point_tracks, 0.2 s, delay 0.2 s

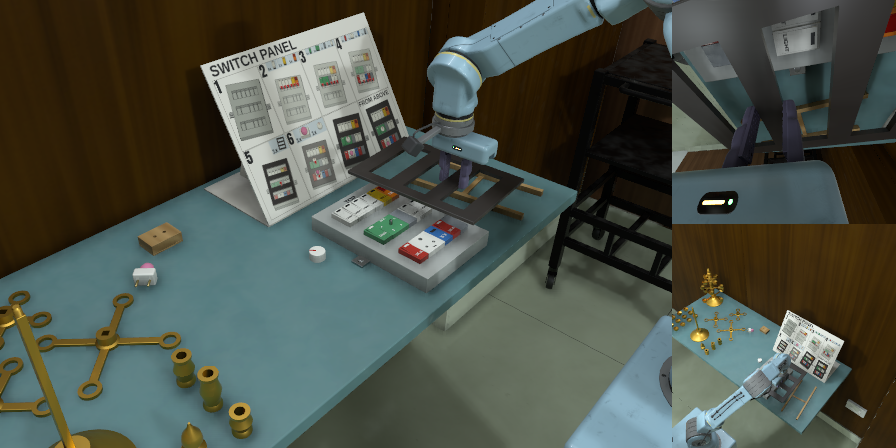R 196 -86 1119, 0 83 56, -76 -37 53, 28. Camera 1475, 0 -82 -57
0: (453.5, 110.9, 1.052)
1: (457.9, 178.3, 1.107)
2: (434.8, 169.6, 1.132)

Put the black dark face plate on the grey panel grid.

0: (424.5, 123.9, 0.998)
1: (427.8, 193.1, 1.056)
2: (410.2, 185.4, 1.076)
